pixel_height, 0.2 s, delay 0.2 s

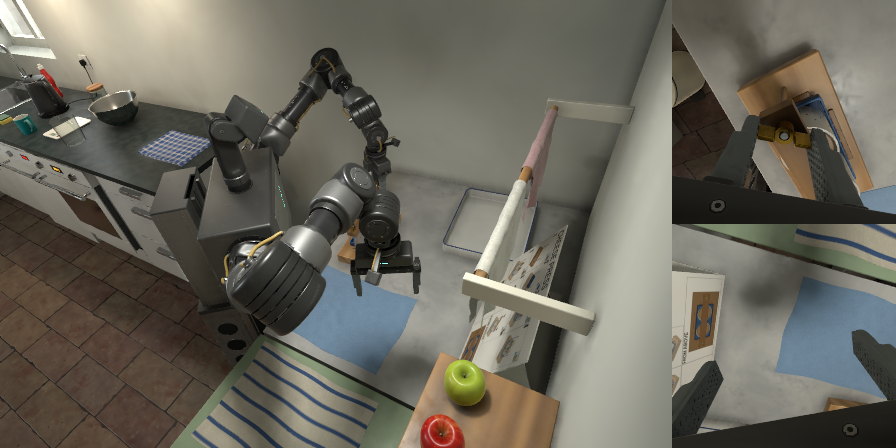R 10 695 561, 0 100 0, -100 0 6, 110. L 27 855 1148, -1 100 0, 39 0 -92, 41. Base. Camera 1026, -10 66 75, 99 14 0

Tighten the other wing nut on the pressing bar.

R387287331 L379183172500536499494
